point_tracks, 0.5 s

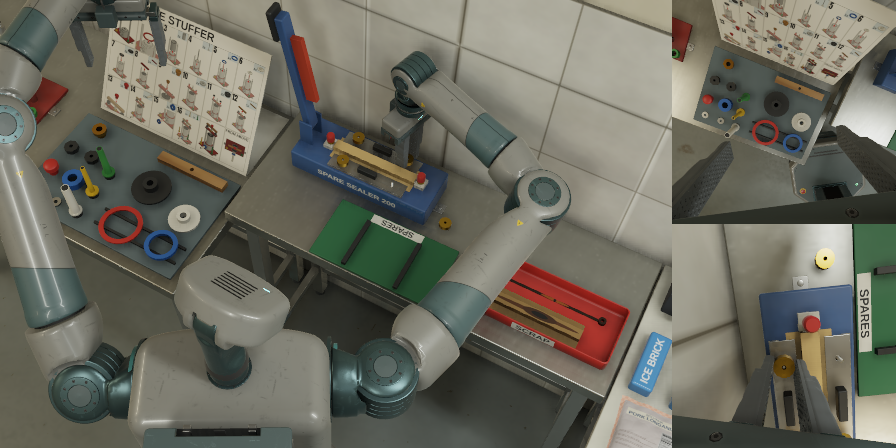R 153 -145 1916, 2 53 85, -69 61 -37, 26. L -396 -313 1690, 1 54 84, 100 -1 -1, 128. Base. Camera 2447, -2 -53 -85
0: (409.5, 119.9, 1.814)
1: (413.7, 149.0, 1.924)
2: (399.5, 161.6, 1.907)
10: (110.6, 10.1, 1.589)
11: (164.1, 56.4, 1.689)
12: (85.9, 57.5, 1.691)
base: (0.000, 0.000, 0.000)

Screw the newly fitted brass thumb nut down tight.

0: (409.6, 120.1, 1.814)
1: (408.9, 145.5, 1.930)
2: (404.4, 165.6, 1.902)
10: (110.7, 10.2, 1.589)
11: (164.2, 56.4, 1.689)
12: (86.0, 57.5, 1.691)
